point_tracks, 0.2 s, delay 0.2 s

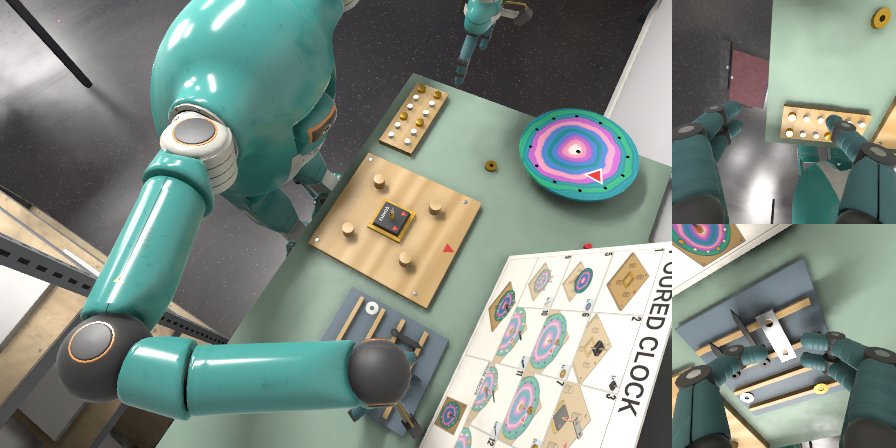R 75 264 653, 12 42 90, -80 58 -17, 32, tips 0 -25 129, 12 24 131, -12 24 131. L 277 -341 816, 9 42 90, -47 82 -33, 94, tips 0 57 146, 12 -55 147, -12 -55 147. Base. Camera 1594, -10 -42 -90
0: (379.4, 377.6, 0.545)
1: (392.6, 372.2, 0.658)
2: (368.2, 392.6, 0.649)
3: (0.000, -0.025, 0.129)
4: (0.012, 0.024, 0.131)
5: (-0.012, 0.024, 0.131)
10: (482.8, 5.1, 0.708)
11: (458.5, 77.5, 0.798)
12: (478.2, 39.7, 0.835)
13: (0.000, 0.057, 0.146)
14: (0.012, -0.055, 0.147)
15: (-0.012, -0.055, 0.147)
base: (0.000, 0.000, 0.000)

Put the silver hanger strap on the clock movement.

0: (382.9, 378.2, 0.545)
1: (399.1, 385.5, 0.649)
2: (367.4, 379.5, 0.658)
4: (0.012, 0.024, 0.130)
5: (-0.012, 0.024, 0.130)
10: (482.8, 4.7, 0.708)
11: (457.1, 80.0, 0.795)
12: (479.4, 37.0, 0.837)
13: (0.000, 0.064, 0.146)
14: (0.012, -0.063, 0.147)
15: (-0.012, -0.063, 0.147)
